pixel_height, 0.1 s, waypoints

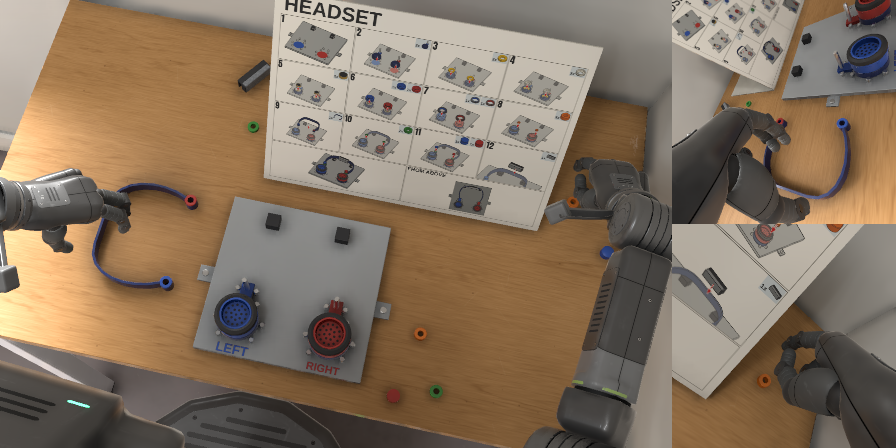R 379 1040 427, 2 100 1, 13 -1 99, 0, tips 33 78 95, 29 110 122, 5 40 64, -10 38 59, -22 37 55. L -318 984 362, 0 100 0, -89 1 -46, 62, tips 15 -8 125, 24 -85 125, 6 -85 126, -10 -40 66, -22 -39 59. Base. Camera 1083, 1 93 36, 100 -1 0

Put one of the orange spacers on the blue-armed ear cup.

R583193045498508501500t500499501i500500500m500500500r500500500l500500500 L092233100500500500501t500501500i500499500m500500500r500500500l500500500 B500500500
